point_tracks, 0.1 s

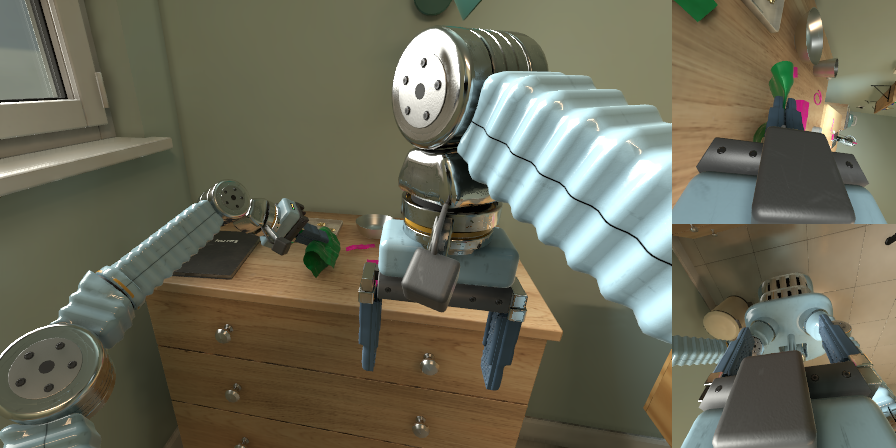R 83 120 307, 0 92 38, 98 8 -18, 94. L -34 32 736, 73 30 62, 62 -68 -39, 6. Camera 1170, 0 -92 -38
0: (444.2, 235.3, 0.261)
1: (364.3, 348.3, 0.317)
2: (495.8, 367.3, 0.296)
10: (272.1, 220.8, 0.661)
11: (322.8, 233.9, 0.730)
12: (315.5, 242.0, 0.741)

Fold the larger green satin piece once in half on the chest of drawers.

0: (444.3, 235.4, 0.260)
1: (364.3, 348.3, 0.317)
2: (495.9, 367.3, 0.296)
10: (262.5, 224.3, 0.668)
11: (312.7, 238.2, 0.738)
12: (305.6, 245.7, 0.748)
